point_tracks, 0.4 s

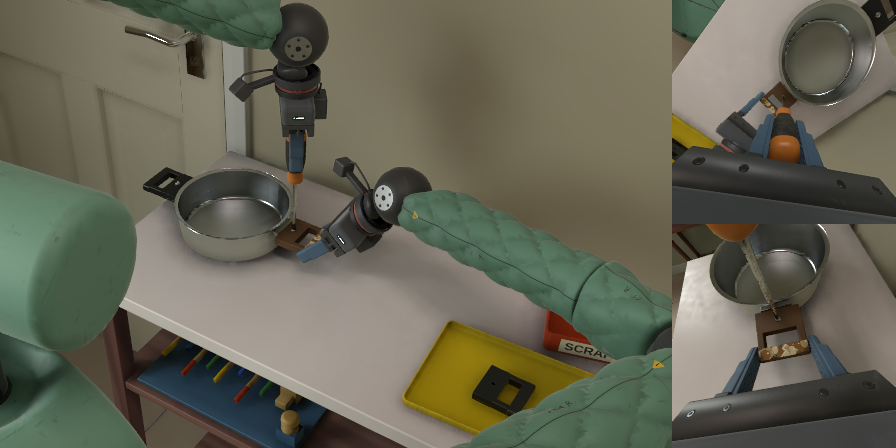R -30 30 1443, -62 34 71, 50 -52 69, 66. L -63 -104 1366, -4 78 63, -10 -63 77, 28. Base. Camera 972, 4 -78 -62
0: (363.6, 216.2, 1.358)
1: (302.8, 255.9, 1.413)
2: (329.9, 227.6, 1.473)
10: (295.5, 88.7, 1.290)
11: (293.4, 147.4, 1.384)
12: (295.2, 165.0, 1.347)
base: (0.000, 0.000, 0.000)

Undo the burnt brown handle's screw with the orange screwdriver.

0: (363.8, 216.2, 1.358)
1: (304.6, 254.1, 1.417)
2: (328.5, 229.0, 1.469)
10: (294.0, 90.6, 1.293)
11: (287.7, 155.8, 1.372)
12: (298.2, 160.2, 1.364)
